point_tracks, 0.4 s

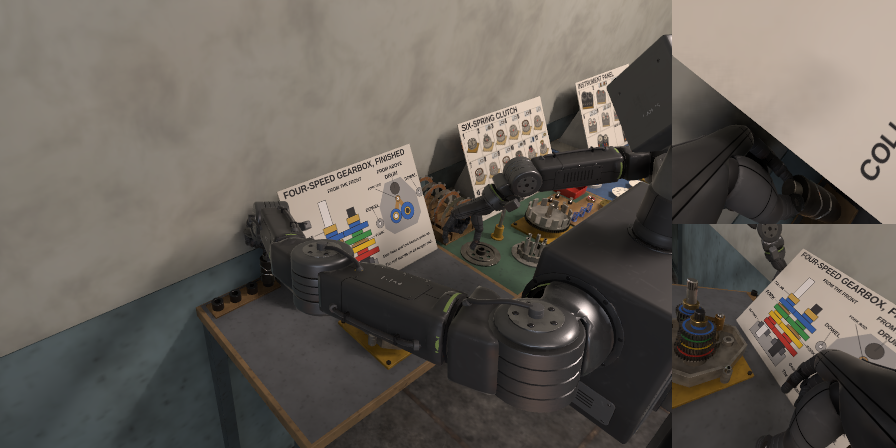R 288 42 1133, -11 92 37, -93 -23 28, 32, tips 12 9 105, 13 70 105, 5 37 62, -8 34 56, -18 33 50. L -165 70 1158, -4 80 60, 40 57 -72, 6, tips 13 -25 105, 13 -51 106, 6 -37 59, -8 -34 53, -18 -33 48. Base. Camera 825, 3 -82 -57
0: (469.7, 192.1, 1.089)
1: (469.7, 243.5, 1.126)
2: (447.5, 238.3, 1.140)
3: (0.012, 0.009, 0.105)
4: (0.013, 0.070, 0.105)
5: (0.005, 0.037, 0.062)
6: (-0.008, 0.034, 0.056)
7: (-0.018, 0.033, 0.050)
10: (263.3, 211.6, 1.086)
11: (267.2, 255.9, 1.149)
12: (263.9, 249.1, 1.168)
13: (0.013, -0.025, 0.105)
14: (0.013, -0.051, 0.106)
15: (0.006, -0.037, 0.059)
16: (-0.008, -0.034, 0.053)
17: (-0.018, -0.033, 0.048)
base: (0.000, 0.000, 0.000)

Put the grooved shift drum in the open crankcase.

0: (469.3, 192.1, 1.090)
1: (469.5, 243.5, 1.126)
2: (447.2, 238.2, 1.141)
3: (0.013, 0.009, 0.105)
10: (266.8, 200.5, 1.055)
11: (270.0, 246.0, 1.119)
12: (268.0, 240.7, 1.134)
13: (0.014, -0.042, 0.100)
14: (0.016, -0.035, 0.100)
15: (0.006, -0.037, 0.055)
16: (-0.008, -0.034, 0.050)
17: (-0.017, -0.033, 0.045)
